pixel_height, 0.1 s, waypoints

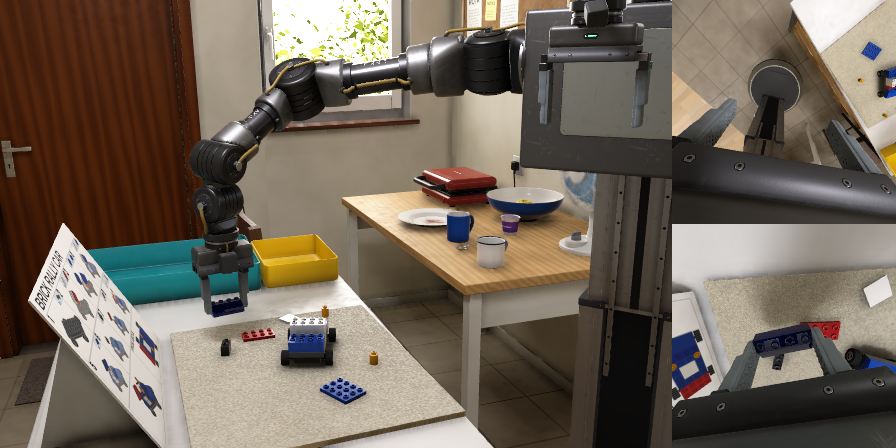R -232 477 1211, 0 100 0, 89 0 46, 62. L 347 96 906, 0 100 0, -82 0 57, 110. Base. Camera 560, -1 25 97, 100 3 0

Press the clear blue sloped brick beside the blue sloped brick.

R235298097500459500490 L589115465 B500500500
